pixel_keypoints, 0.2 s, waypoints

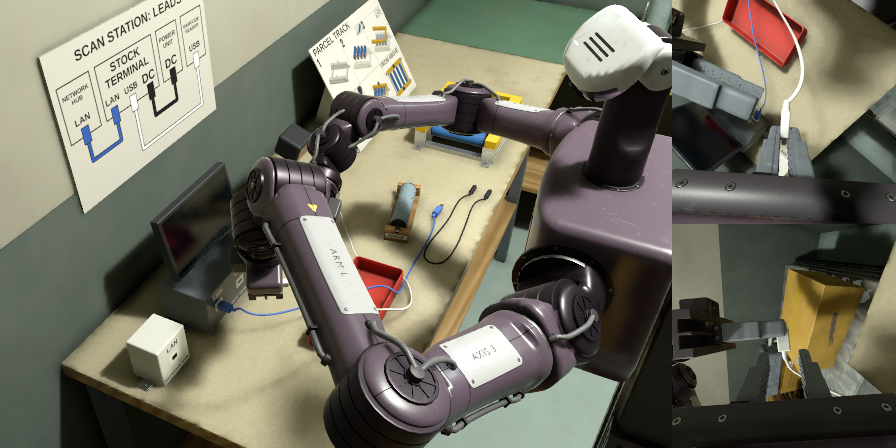R -65 53 1061, -28 86 -43, -3 44 90, 31. L -101 87 1034, -3 44 90, 6 90 -44, 8. Base. Camera 1015, 0 -78 -63

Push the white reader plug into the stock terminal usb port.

R476469493453557492452576492 L427536500432593502432576498 B500500500
